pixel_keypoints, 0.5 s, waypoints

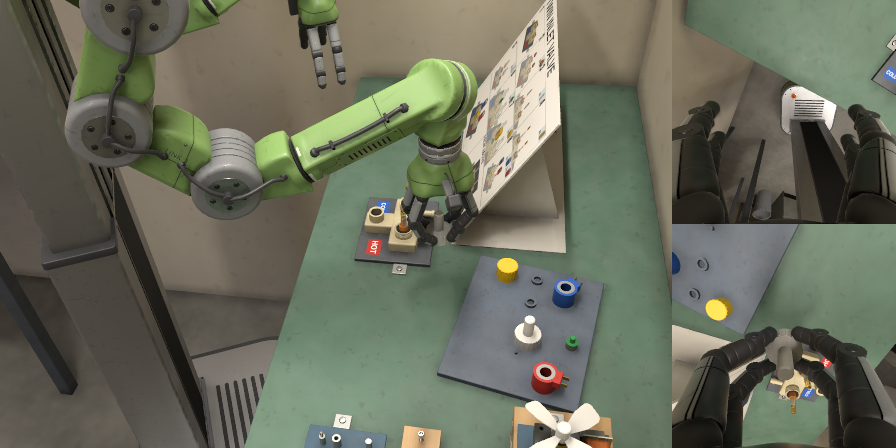R 160 7 1123, 9 72 69, -98 18 -6, 13, tips 19 -14 146, 18 15 146, -18 16 146, -18 -14 146. L -26 -312 1373, 9 72 69, 25 65 -71, 126, tips 18 74 147, 18 -74 147, -18 -74 147, -18 74 147. Base. Camera 908, -9 -72 -69

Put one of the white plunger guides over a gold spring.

R586372550588453552584466543t499515493i500477489m500478490r500524489 L479166500
